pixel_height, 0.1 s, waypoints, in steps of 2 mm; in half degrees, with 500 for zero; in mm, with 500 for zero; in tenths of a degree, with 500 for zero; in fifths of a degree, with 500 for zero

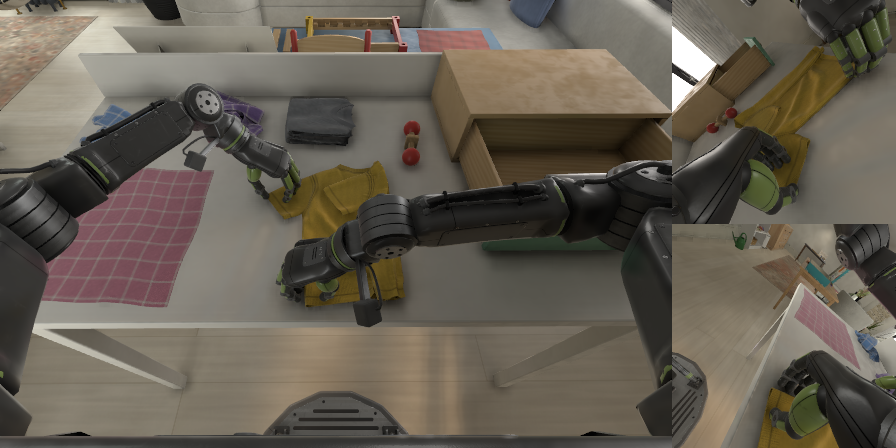R -44 510 220, -1 100 1, -100 -1 8, 30, tips 15 24 124, 21 69 125, 4 69 125, -13 70 122, -27 72 109. L -129 510 447, 0 100 0, -100 0 8, 29, tips 15 -24 124, 21 -68 125, 4 -69 125, -13 -70 122, -27 -72 109. Base. Head 0 54. Camera 1375, 0 81 59, 100 0 0

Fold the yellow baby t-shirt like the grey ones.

R309294431500500500493t501504500i500496500m500496500r500495500l500496500 L275196430500500501492t500495500i500504500m500504500r500506500l500505500 B499499500 E503498
